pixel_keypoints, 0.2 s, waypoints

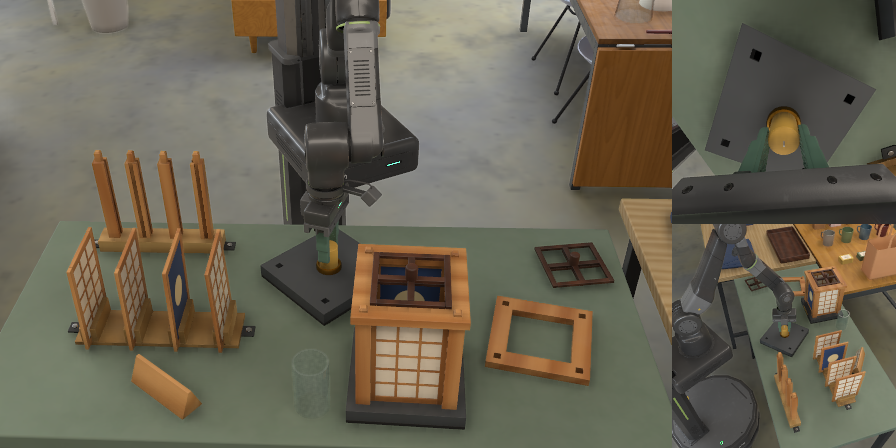R -15 47 1509, 2 80 60, -34 57 -75, 33. Base. Camera 1013, -2 -80 -60

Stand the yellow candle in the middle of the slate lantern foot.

R490457500498518507484556493
